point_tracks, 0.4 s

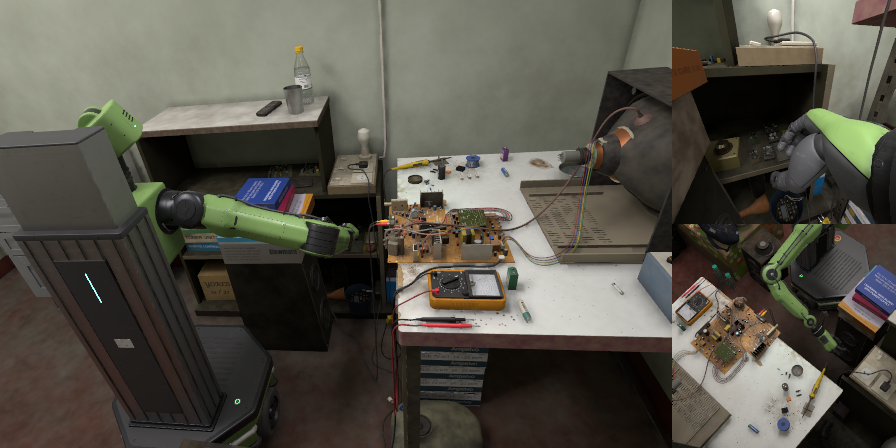R 15 64 1556, -29 46 84, 61 -59 53, 32, tips 15 23 124, 24 70 125, 6 71 125, -10 40 66. Camera 1380, -10 -84 -53
0: (348.8, 225.4, 1.456)
1: (334.7, 243.8, 1.543)
2: (342.9, 235.5, 1.570)
3: (0.015, 0.023, 0.124)
4: (0.024, 0.070, 0.125)
5: (0.006, 0.071, 0.125)
6: (-0.010, 0.040, 0.066)

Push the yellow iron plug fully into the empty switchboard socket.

0: (358.4, 241.9, 1.452)
1: (344.2, 254.6, 1.552)
2: (355.0, 248.3, 1.571)
4: (0.024, 0.071, 0.125)
6: (-0.010, 0.040, 0.065)
